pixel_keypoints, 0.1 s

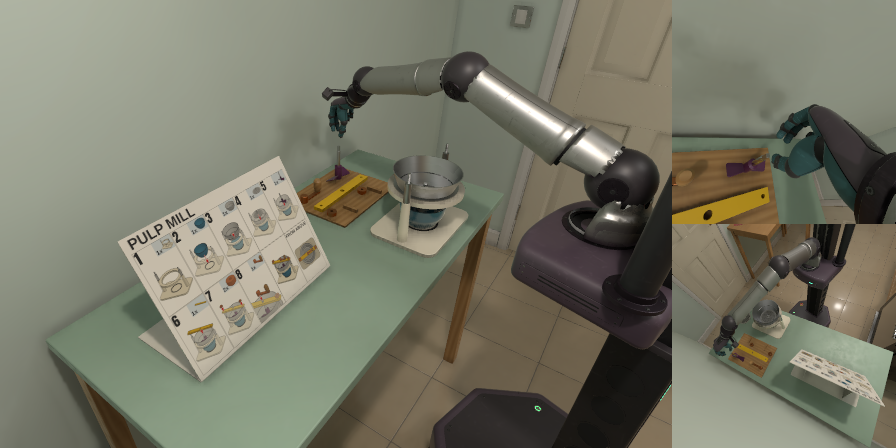R 7 -295 1408, -8 76 65, -40 -62 67, 25, tips 15 27 124, 23 67 125, 6 66 125, -10 40 66, -22 39 59. Base. Camera 719, 1 -83 -56

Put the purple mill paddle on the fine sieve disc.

R505312505505370503498358507t500500500i500501500m500500500r500500500l500500500 B500500500
